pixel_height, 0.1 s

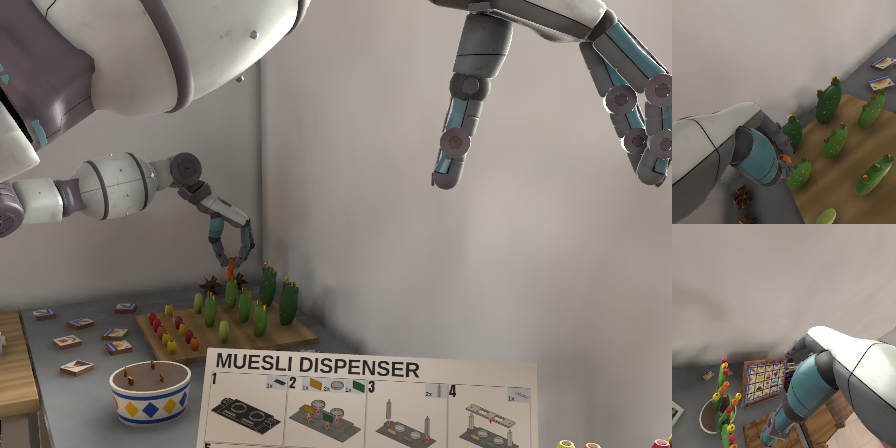R 153 69 551, 10 99 -3, 95 -10 -28, 119, tips 21 -14 152, 30 130 154, 6 130 155. L -258 478 1811, -1 100 2, -97 -1 -25, 9, tips 22 -44 153, 34 -72 154, 9 -74 154. Camera 629, 0 21 98, 100 -1 0

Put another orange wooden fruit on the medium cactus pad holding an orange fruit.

R542160560500500500500t500500500i500500500m500500500 L230260147501500500491t500494498i499502499m500504498
